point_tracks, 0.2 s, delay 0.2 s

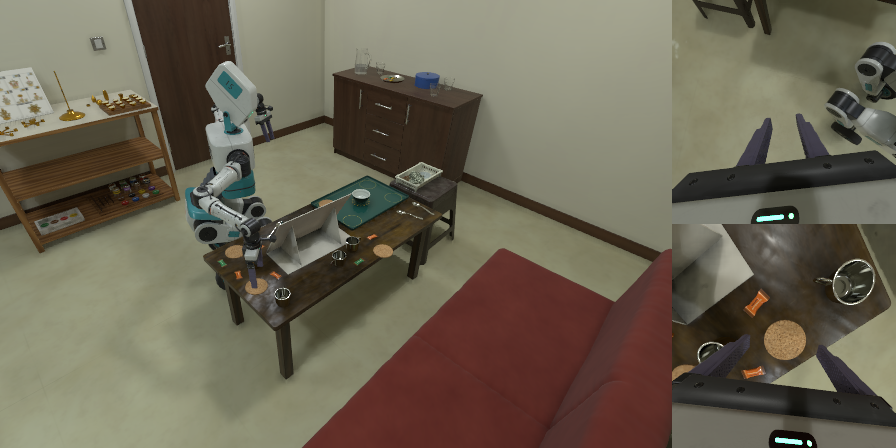R -345 221 1666, -2 80 59, -2 59 -80, 125. L -430 -556 2479, 22 84 49, -38 54 -75, 45. Base. Camera 1245, 2 -81 -59
0: (253.4, 252.7, 1.594)
1: (259.4, 262.3, 1.724)
2: (253.2, 285.4, 1.607)
10: (263.4, 119.9, 2.420)
11: (266.6, 139.6, 2.455)
12: (271.7, 136.0, 2.503)
base: (0.000, 0.000, 0.000)

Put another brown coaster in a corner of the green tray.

0: (252.4, 263.0, 1.623)
1: (258.4, 271.7, 1.753)
2: (252.3, 295.0, 1.636)
10: (263.4, 119.8, 2.420)
11: (266.6, 139.6, 2.455)
12: (271.7, 136.0, 2.503)
